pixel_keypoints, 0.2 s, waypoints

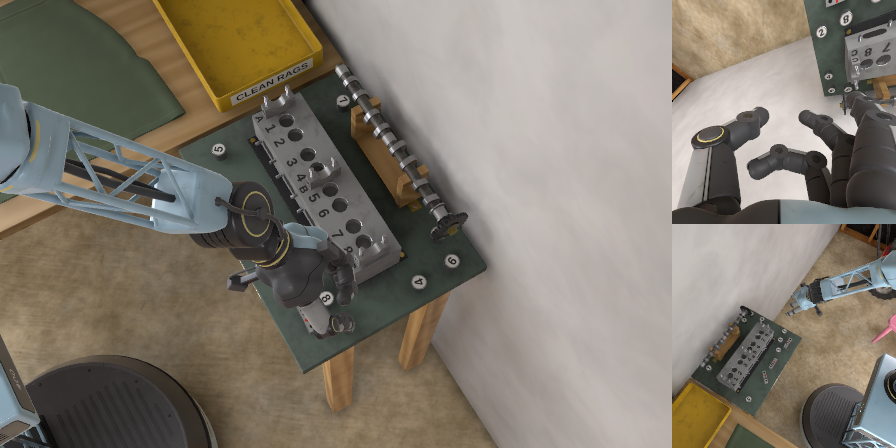R 7 113 1135, 49 45 75, -5 -84 54, 40, tips 0 -33 176, 30 90 178, 0 31 178, -30 -25 119. Base. Camera 2252, -1 -39 -92

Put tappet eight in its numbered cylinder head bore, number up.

R464563508501636514504585508t500500500i500500500m500500500r500500500 B500500500
